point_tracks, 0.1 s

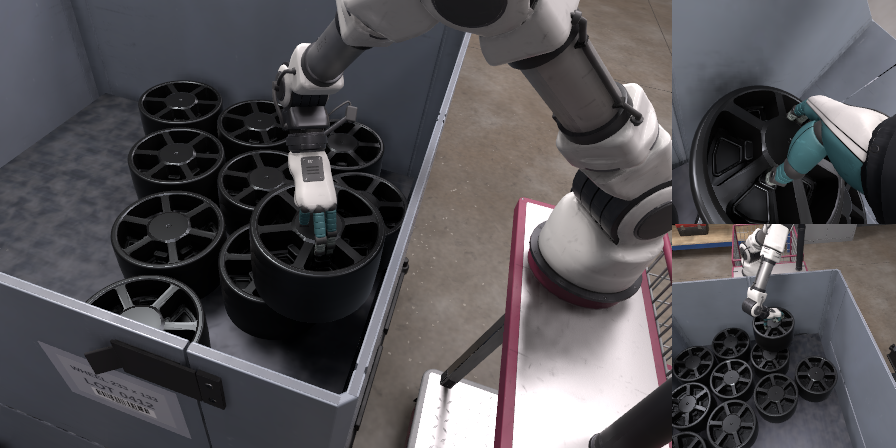R -30 7 812, -8 70 71, 20 71 -68, 80, tips 14 2 125, 24 96 125, 6 96 125, -10 42 56. Camera 1437, 9 -70 -71
0: (321.4, 173.1, 0.727)
1: (312.4, 207.3, 0.846)
2: (322.8, 248.4, 0.778)
3: (0.014, 0.002, 0.125)
4: (0.024, 0.096, 0.125)
5: (0.006, 0.096, 0.125)
6: (-0.010, 0.042, 0.056)

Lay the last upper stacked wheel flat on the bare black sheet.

0: (308.3, 191.2, 0.689)
1: (301.1, 227.6, 0.802)
2: (309.4, 265.8, 0.744)
3: (0.016, 0.045, 0.119)
4: (0.022, 0.074, 0.126)
5: (0.006, 0.073, 0.123)
